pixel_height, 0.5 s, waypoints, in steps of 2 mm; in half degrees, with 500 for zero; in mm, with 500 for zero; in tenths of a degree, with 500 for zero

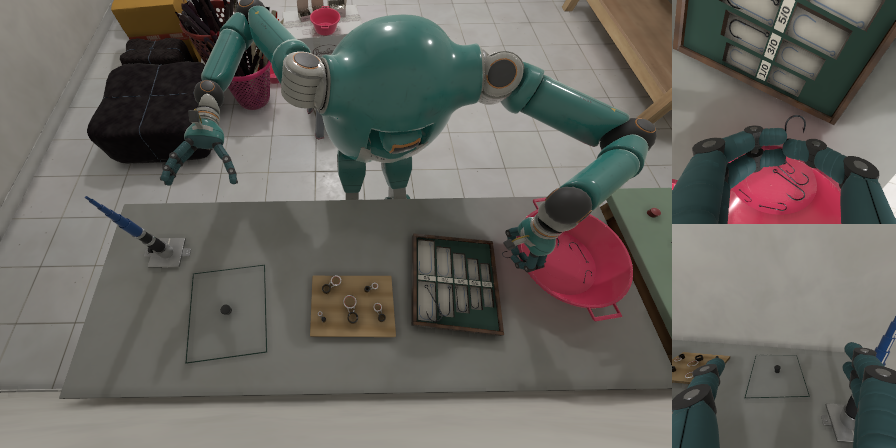R -323 581 404, 4 14 -99, -99 -12 -6, 126, tips 0 -75 146, 12 74 147, -12 74 147. L 458 741 264, 8 99 -9, -26 10 96, 0, tips 0 8 129, 12 -6 130, -12 -5 130. Base. Camera 1567, -1 90 44, 100 1 0

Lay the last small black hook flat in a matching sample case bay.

Ri500500500m500500500 L487262402499398503500t500498499i500501499m500501500
